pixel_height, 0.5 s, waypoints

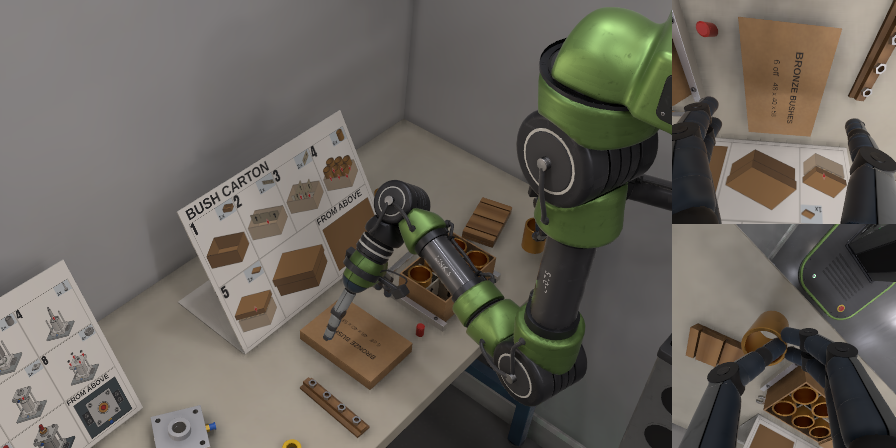R 427 1144 1232, -1 100 5, 11 5 -99, 0, tips 0 -6 144, 12 5 145, -12 7 146. L 59 1146 1021, -9 99 8, -67 0 -74, 126, tips 0 75 146, 12 -74 147, -12 -73 146. Base. Camera 1249, 1 68 74, 100 -2 0

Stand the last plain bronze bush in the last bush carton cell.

R496242137500454500500t500520488i500484492m500483491 L357308102500501500500t500500500i500500500m500500500 B500500500
